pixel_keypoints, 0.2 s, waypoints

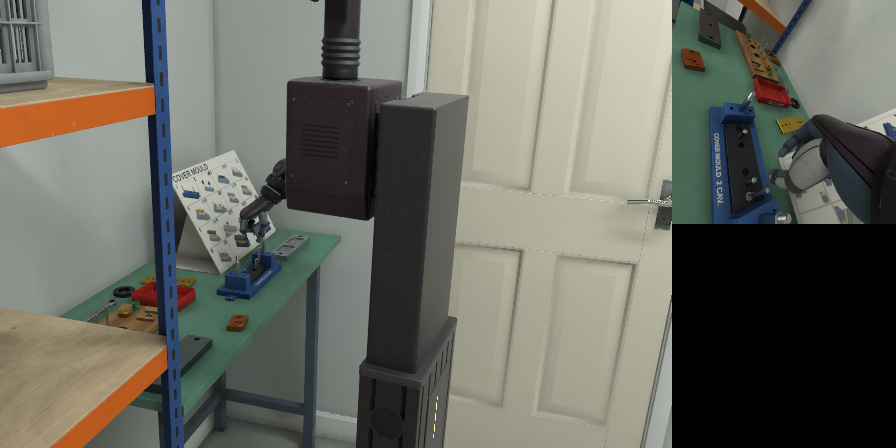R -224 41 1719, -6 96 27, -89 7 -46, 10, tips 12 23 104, 13 55 106, 5 37 62, -8 34 55, -18 33 50. Base. Camera 663, 4 -95 -30

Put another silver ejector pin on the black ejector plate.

R407462477410527476401528478t500500500i499501500m500500500r500500499l499500500 B500500500
